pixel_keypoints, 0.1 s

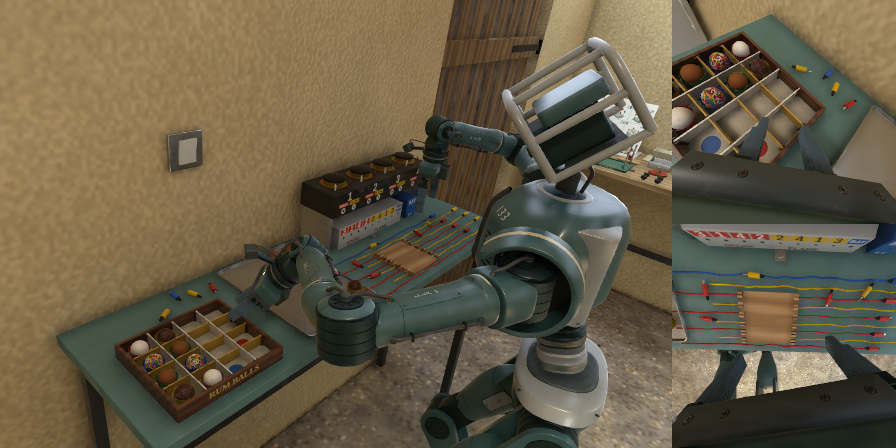R 254 -66 1416, -9 89 46, 45 -37 81, 110. L -207 175 1063, -74 56 38, 13 -44 89, 43. Base. Camera 731, 10 -89 -45

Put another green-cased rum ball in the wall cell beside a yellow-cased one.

R596404500 L449555555416584554407607557 B500500500
